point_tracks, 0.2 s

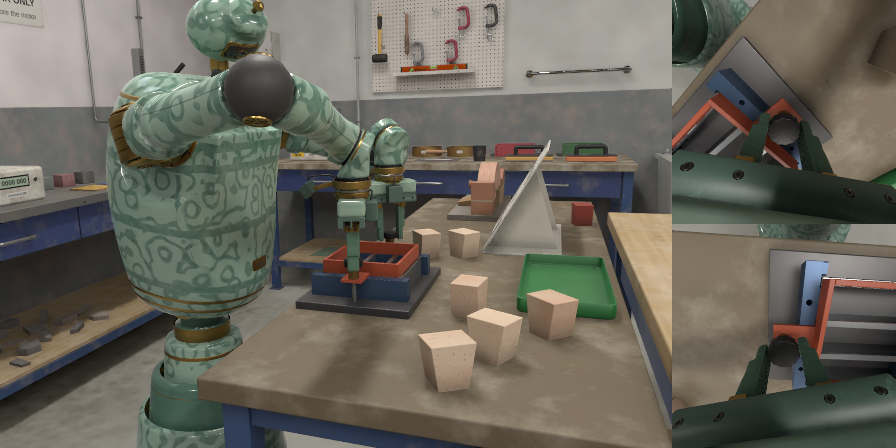R 33 68 1067, 3 98 20, 7 -21 98, 34. L 120 22 1296, 4 98 19, 97 -8 24, 34. Base. Camera 368, -3 -98 -19
0: (351.2, 195.7, 1.042)
1: (352.2, 264.3, 1.040)
2: (353.5, 256.4, 1.093)
10: (387.8, 179.6, 1.273)
11: (400.2, 232.0, 1.302)
12: (377.3, 234.1, 1.290)
base: (0.000, 0.000, 0.000)

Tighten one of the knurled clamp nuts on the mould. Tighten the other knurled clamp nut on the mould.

0: (351.8, 195.5, 1.041)
1: (350.7, 263.3, 1.045)
2: (356.3, 256.9, 1.087)
10: (387.8, 179.4, 1.272)
11: (398.9, 232.3, 1.297)
12: (379.2, 233.4, 1.294)
